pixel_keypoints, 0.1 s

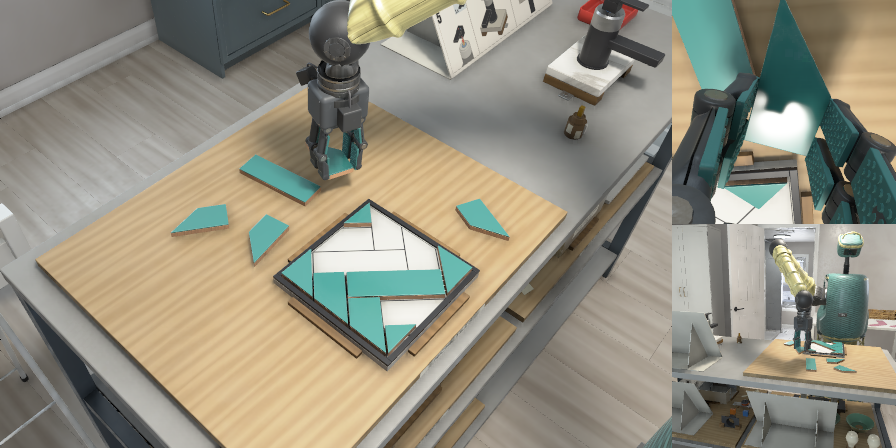R 0 -109 1074, -2 67 74, 90 -31 31, 46. Base. Camera 1675, 2 -67 -74

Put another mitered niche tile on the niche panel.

R521343468501436474535425466 B500500500
